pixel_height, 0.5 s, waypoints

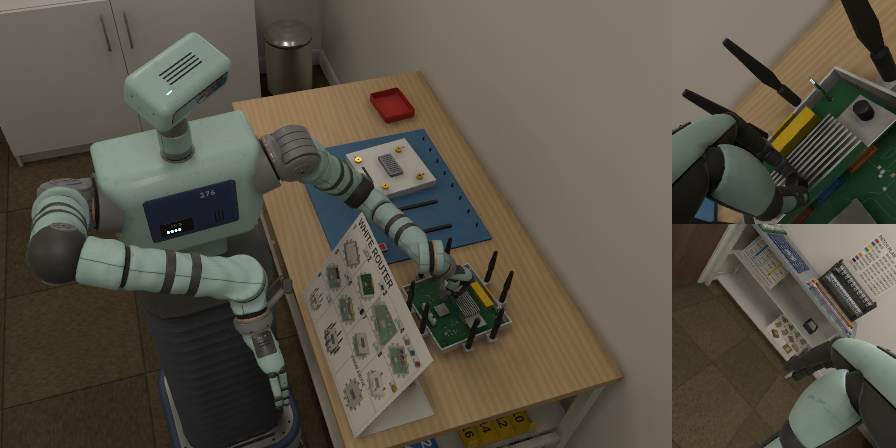R -85 1057 577, 0 100 0, 38 0 -93, 81, tips 13 -10 103, 18 89 104, 3 90 105. L 338 1348 981, -1 100 0, -92 -1 -40, 2, tips 13 -29 104, 13 -49 105, 5 -37 57. Base. Camera 1405, 2 74 67, 100 -2 0

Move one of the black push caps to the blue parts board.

R273377349 L458283093500500500498t501486495i502513495m500500497 B500500500
